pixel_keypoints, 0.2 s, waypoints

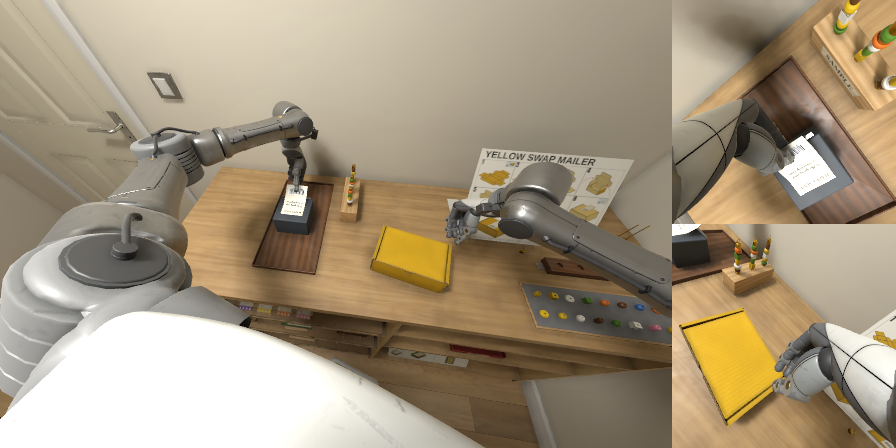R 328 34 614, -5 80 60, -13 -60 79, 11, tips 16 37 134, 25 64 135, 6 64 136, -11 65 131. L -139 -127 798, -10 99 8, -9 7 -99, 0, tips 17 -43 134, 18 -55 134, 7 -49 68, -11 -46 60. Base. Head 26 52. Camera 666, 0 -61 -79

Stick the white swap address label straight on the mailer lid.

R636461499622525493614511504t500500500i500500500r500500500 L461388458458440458459441459t501487496i501509496m500500500r500500500 B500500500
